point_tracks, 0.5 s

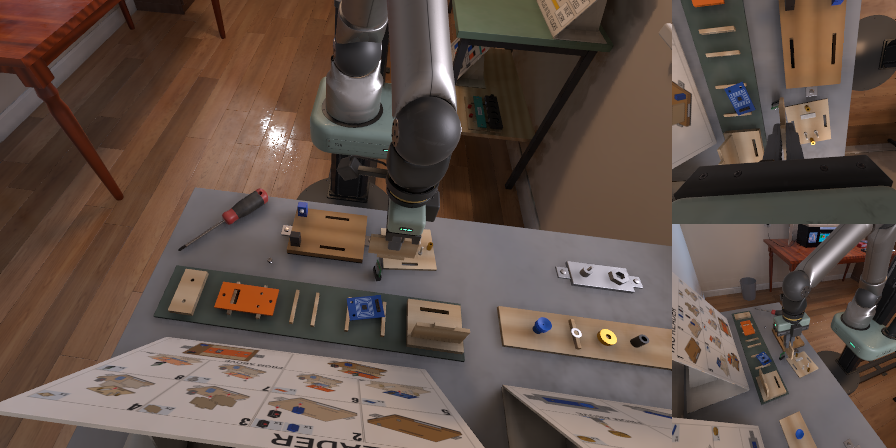R 98 26 599, -3 60 80, 14 -79 59, 5. Camera 1359, 3 -59 -80
0: (407.8, 190.3, 0.503)
1: (393.9, 245.3, 0.592)
2: (394.5, 232.8, 0.607)

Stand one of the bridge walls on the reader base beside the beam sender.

0: (350.1, 146.2, 0.558)
1: (345.3, 201.2, 0.649)
2: (346.6, 192.9, 0.661)
